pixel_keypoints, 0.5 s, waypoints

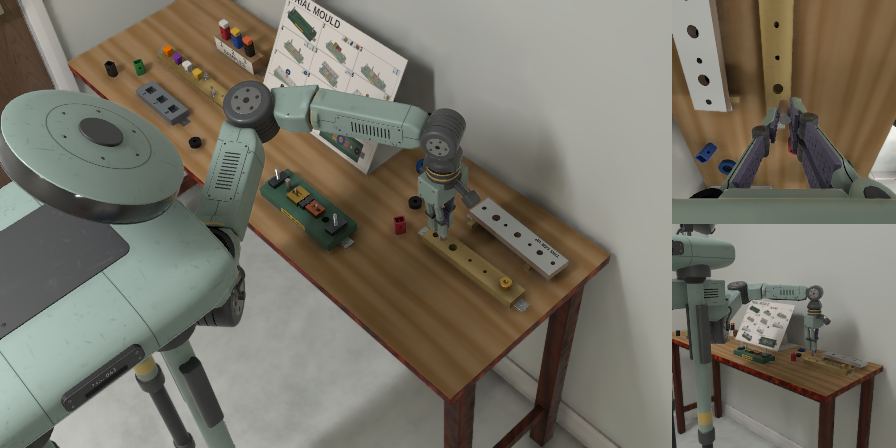R 212 -3 1740, 9 64 77, -75 55 -37, 14. Base. Camera 1437, -9 -64 -76

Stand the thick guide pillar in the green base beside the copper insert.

R505387516514444513507452516 B500500500
